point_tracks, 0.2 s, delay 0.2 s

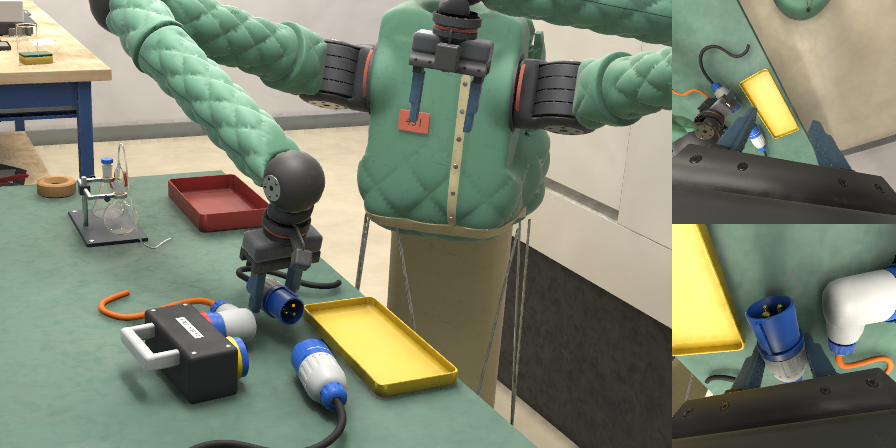R -97 114 1520, -18 84 52, -84 14 -52, 48. L 154 -155 1472, -12 94 33, 95 21 -23, 70. Camera 651, 4 -95 -32
0: (283.2, 232.7, 1.458)
1: (290.6, 294.5, 1.538)
2: (251.2, 302.7, 1.502)
10: (453.3, 35.8, 1.432)
11: (470.4, 123.0, 1.462)
12: (410.6, 111.9, 1.483)

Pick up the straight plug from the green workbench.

0: (277.7, 202.2, 1.436)
1: (296.4, 264.8, 1.514)
2: (261.6, 275.9, 1.489)
10: (464.9, 43.3, 1.426)
11: (463.0, 132.2, 1.462)
12: (406.1, 109.1, 1.474)
